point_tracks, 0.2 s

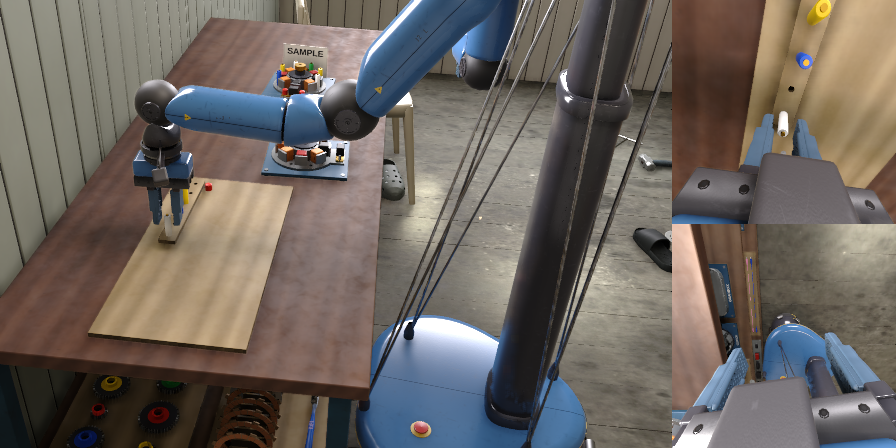R 268 -394 1846, -5 83 55, 99 -2 13, 94. L -308 -15 1308, -6 83 55, 100 6 2, 26. Base. Camera 783, 5 -83 -55
0: (445.2, 24.3, 1.780)
1: (417.3, 70.2, 1.838)
2: (460.2, 70.3, 1.853)
10: (161.7, 156.8, 1.241)
11: (179.3, 215.6, 1.308)
12: (154.1, 214.1, 1.307)
base: (0.000, 0.000, 0.000)

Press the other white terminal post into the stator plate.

0: (445.3, 24.4, 1.780)
1: (417.3, 70.2, 1.838)
2: (460.3, 70.3, 1.853)
10: (161.7, 156.6, 1.241)
11: (172.1, 214.9, 1.308)
12: (161.1, 214.3, 1.307)
